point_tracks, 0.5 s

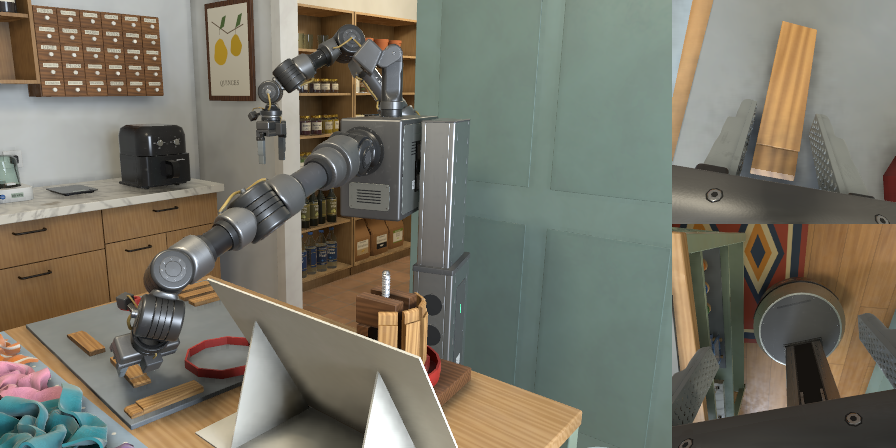R -205 -212 1859, 0 97 22, 42 -20 88, 110. L -395 279 1132, -44 57 69, 78 -14 61, 43. Base. Camera 563, 0 -97 -22
0: (270.4, 119.5, 1.832)
1: (260.5, 159.4, 1.801)
2: (281.5, 155.3, 1.916)
10: (147.3, 338.9, 1.049)
11: (149.6, 360.3, 1.151)
12: (117.9, 369.7, 1.113)
base: (0.000, 0.000, 0.000)

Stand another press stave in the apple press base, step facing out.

10: (147.0, 342.8, 1.054)
11: (149.1, 363.9, 1.157)
12: (117.5, 373.3, 1.118)
